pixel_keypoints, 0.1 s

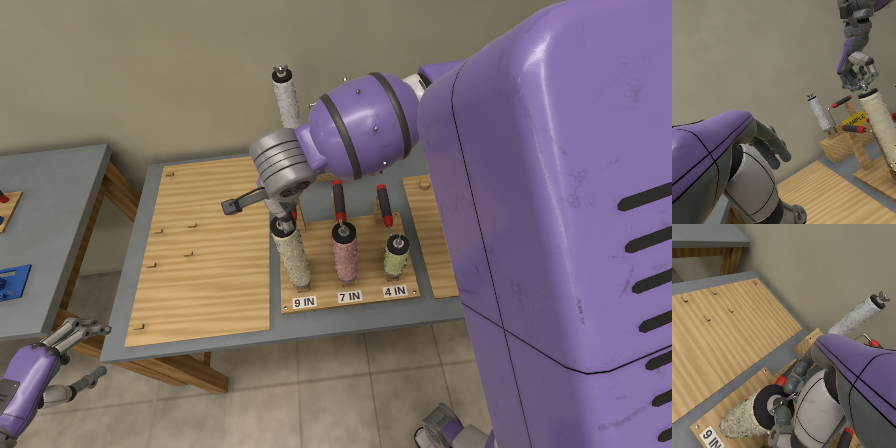R -97 -7 649, 13 66 74, -41 -64 65, 7, tips 17 31 107, 18 63 108, 6 43 74, -10 41 65. L -374 201 552, 26 -3 96, -3 100 4, 51, tips 15 -14 124, 24 -80 125, 6 -79 125, -10 -40 66. Base. Camera 861, -6 -54 -84

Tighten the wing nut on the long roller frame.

R434418498445501500447488496t501500500i500499501m500500500r500500500 L175743500t500500500r500500500 B500500500
